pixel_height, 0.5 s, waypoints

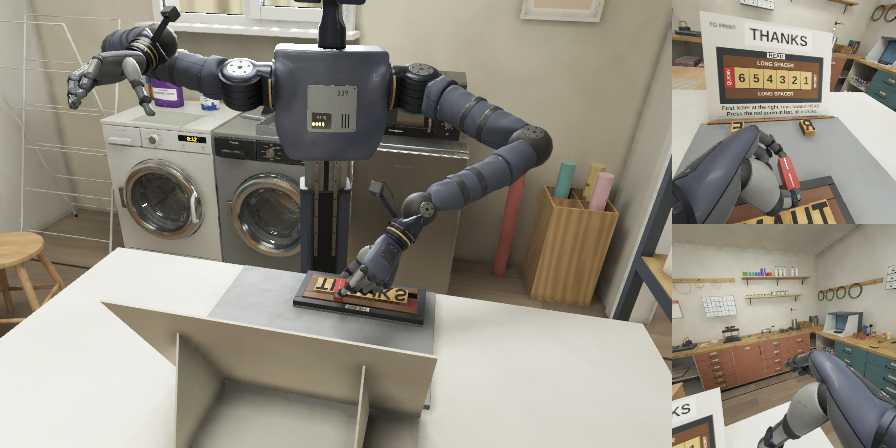R -382 196 843, 26 64 -72, -76 -33 -56, 96, tips 15 -12 123, 21 106 124, 4 106 125, -13 107 122, -28 104 102. L 28 542 805, -67 73 12, 14 -3 99, 29, tips 15 -16 124, 15 -75 125, 6 -45 63, -10 -41 56, -22 -42 51. Base. Camera 627, 1 45 89, 100 -3 0

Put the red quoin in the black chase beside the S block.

R114102432 L396284073501501500485t502478496i502520496m500500500r500498499l501500500 B500500500
